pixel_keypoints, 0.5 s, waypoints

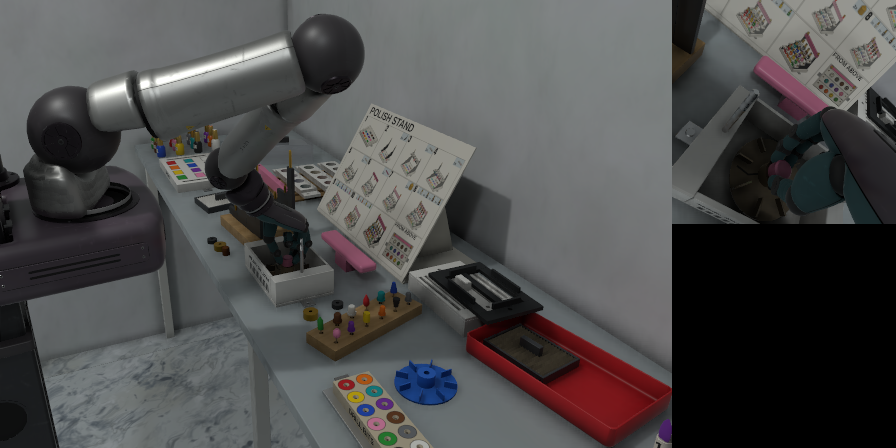R -99 66 1211, -1 91 40, 90 -16 40, 12, tips 15 34 124, 23 60 125, 6 61 126, -9 40 58, -21 41 53. Base. Camera 599, 1 -92 -40

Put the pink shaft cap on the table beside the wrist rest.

R448456495445541497455538493t506541476i497478490m499477486r499501499l500501498 B500500500
